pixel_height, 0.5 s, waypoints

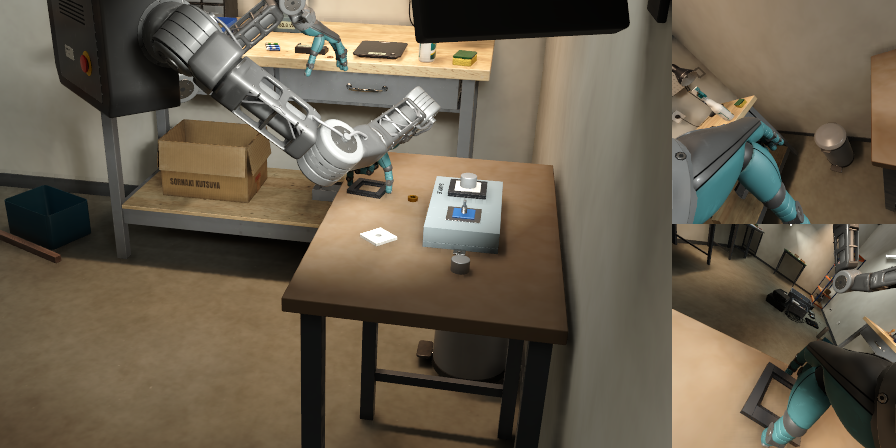R 87 727 1771, 0 100 -1, -92 0 39, 55, tips 15 -1 124, 15 94 125, 6 43 74, -10 40 66. L -19 553 2159, 0 100 0, -82 0 -57, 96, tips 15 12 123, 21 -106 124, 4 -106 125, -13 -107 122. Base. Camera 740, 0 42 91, 100 -1 0

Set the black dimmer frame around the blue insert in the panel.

R368184013499499500483t500513501i501487501m500500498r500500497 B500500500
